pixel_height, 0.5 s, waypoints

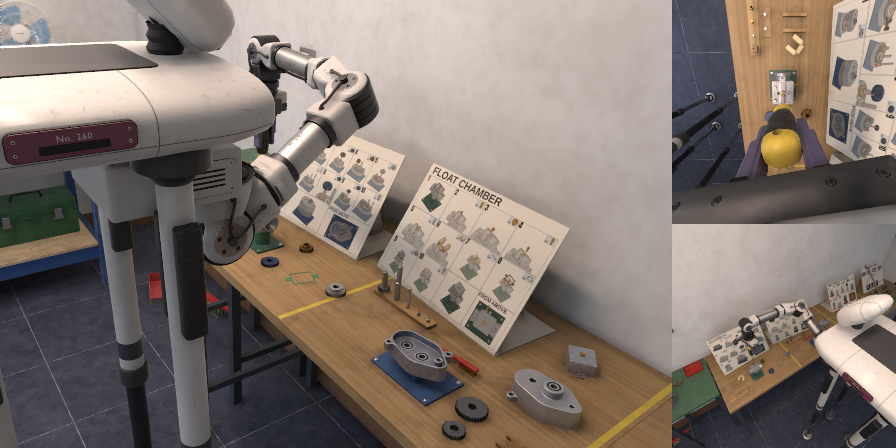R -156 458 1437, -1 100 2, 65 -1 76, 31. Base. Camera 753, 2 43 90, 100 -6 0

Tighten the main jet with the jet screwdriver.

R262141291499547500491 B500500500
